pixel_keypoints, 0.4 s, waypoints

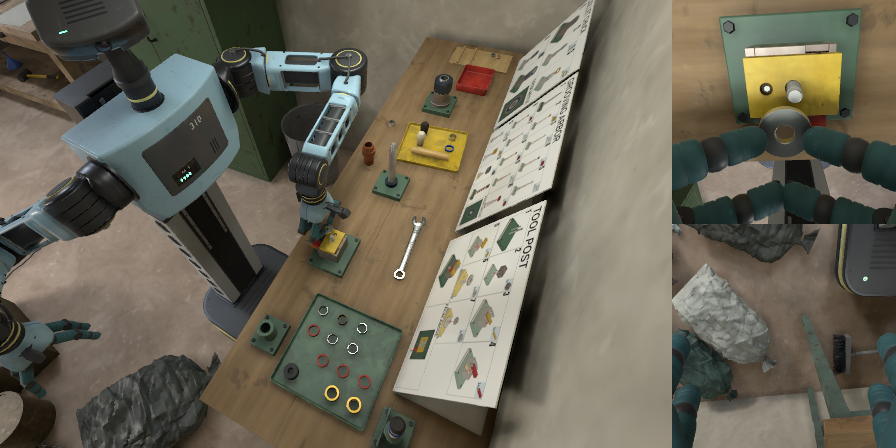R -563 276 750, 9 56 83, 53 -73 43, 112, tips 19 -66 131, 19 66 131, -19 66 131, -19 -66 131. L -39 9 943, 9 55 83, -50 75 -44, 17, tips 19 17 109, 19 -16 109, -19 -5 109, -19 5 109. Base. Camera 1741, -9 -56 -83

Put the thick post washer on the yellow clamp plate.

R181673500t500500500i500500500m500500500r500500500 L477467499482513502485504495t500495497i500508495m500507495r500493495 B500500500
